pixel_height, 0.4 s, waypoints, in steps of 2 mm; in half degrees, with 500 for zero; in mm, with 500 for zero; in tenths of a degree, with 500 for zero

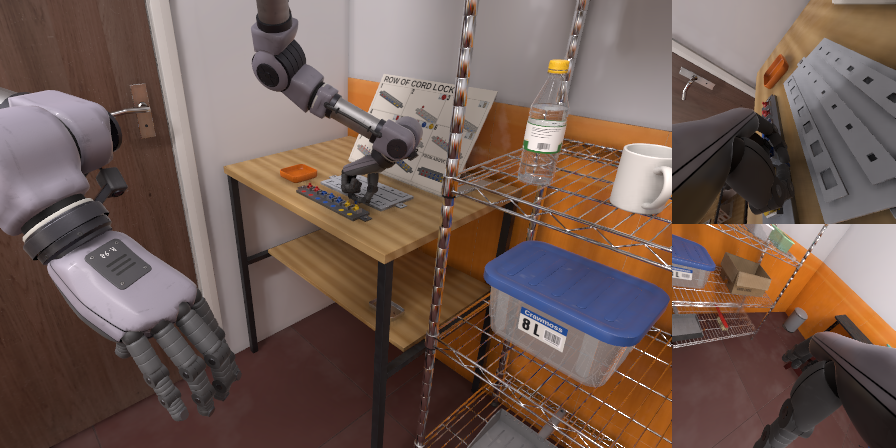R -159 303 308, 0 100 0, 94 0 -35, 96, tips 15 -12 123, 26 105 124, 5 106 125, -16 106 122, -40 102 103. L 46 460 1018, -19 96 -18, 77 3 -64, 0, tips 16 -38 108, 21 -54 110, 5 -43 66, -12 -41 60, -27 -39 54. Base. Camera 1273, 0 45 89, 100 1 0

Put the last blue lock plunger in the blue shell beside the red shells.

R172361484t500500500i500500500r500500500 L364201414459536499500t500498498i500502498m500500500r500500500l500500500
